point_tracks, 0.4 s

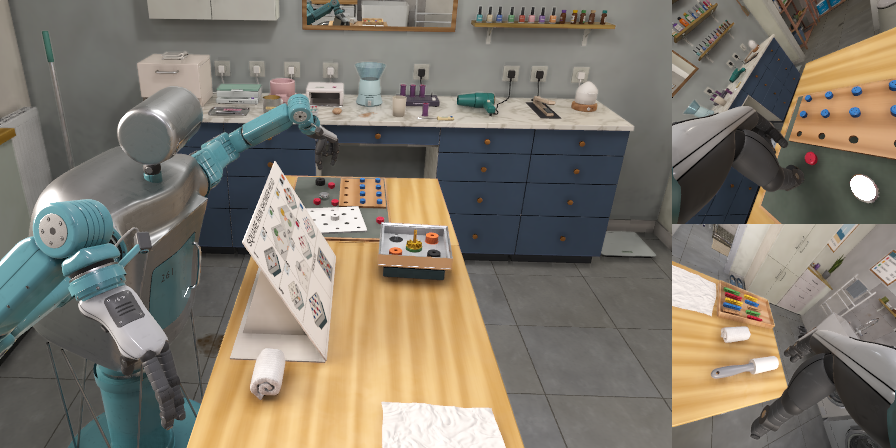R -234 208 741, -1 90 44, 71 32 -63, 96, tips 15 -12 123, 21 106 124, 4 106 125. L -30 -195 1897, -1 90 43, -68 31 -67, 26, tips 15 -18 124, 15 -75 126, 6 -43 74. Base. Camera 1588, 1 -90 -44
0: (135.7, 308.8, 0.688)
1: (126.8, 366.4, 0.778)
2: (173.4, 412.2, 0.704)
3: (0.015, -0.012, 0.123)
4: (0.021, 0.106, 0.124)
5: (0.004, 0.106, 0.125)
10: (325.9, 126.4, 1.845)
11: (320.8, 164.3, 1.882)
12: (330.6, 160.8, 1.912)
13: (0.015, -0.018, 0.124)
14: (0.015, -0.075, 0.126)
15: (0.006, -0.043, 0.074)
base: (0.000, 0.000, 0.000)

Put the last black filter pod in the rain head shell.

10: (319.9, 133.7, 1.898)
11: (315.8, 170.6, 1.933)
12: (324.0, 166.7, 1.967)
13: (0.015, -0.019, 0.124)
15: (0.006, -0.044, 0.074)
